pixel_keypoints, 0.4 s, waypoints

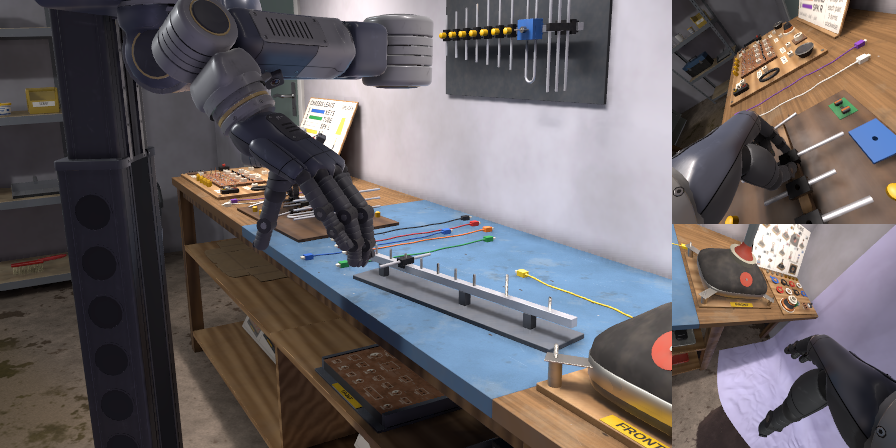R -25 21 688, 3 97 25, 91 8 -41, 96, tips 15 -12 123, 21 106 124, 4 106 125, -13 107 122, -28 104 102. L -130 -84 2027, 17 92 36, 49 24 -84, 5, tips 15 -31 124, 16 -60 126, 6 -43 73, -10 -40 64, -22 -39 58. Base. Camera 452, -4 -97 -24

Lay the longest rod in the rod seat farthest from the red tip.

R470353500426521500527536500 L449390497457447499455446496t501488497i502512497m500500495r500500496l501499497
